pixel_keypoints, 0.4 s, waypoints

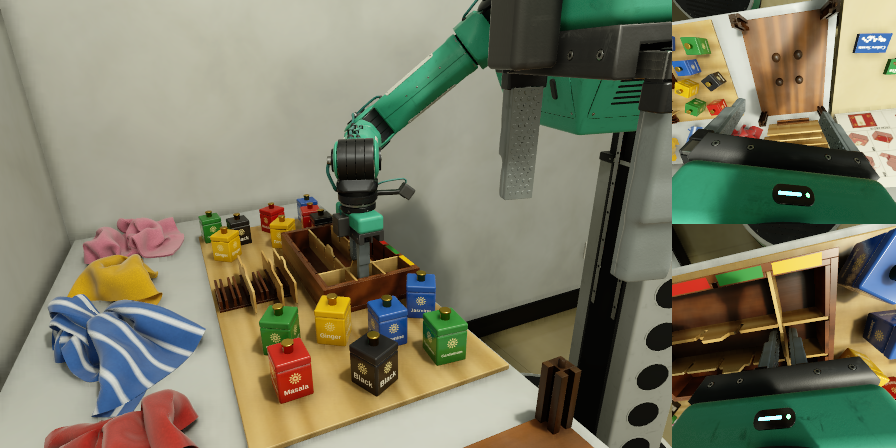R 46 84 820, 5 93 36, 36 32 -88, 15. L 130 -9 248, 6 93 36, 7 35 -93, 110. Base. Camera 1187, -6 -93 -35

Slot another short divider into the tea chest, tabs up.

R521464494519549494527561494 L759130504811549503675433502 B500500500
